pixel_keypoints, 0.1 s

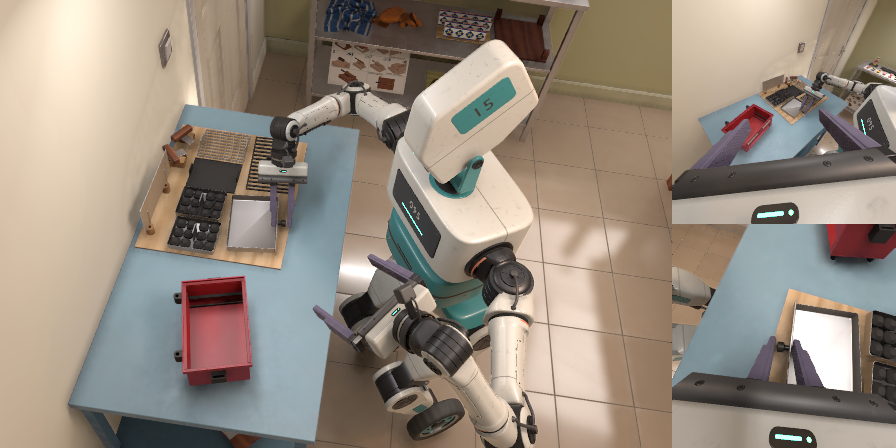R -150 -6 1744, -6 93 36, -100 -4 -7, 31. L 22 114 1156, -56 -29 78, 71 -65 27, 128. Base. Camera 1434, 8 -60 -80

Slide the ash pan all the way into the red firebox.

R446433500448496499442494501 L552632500 B500500500
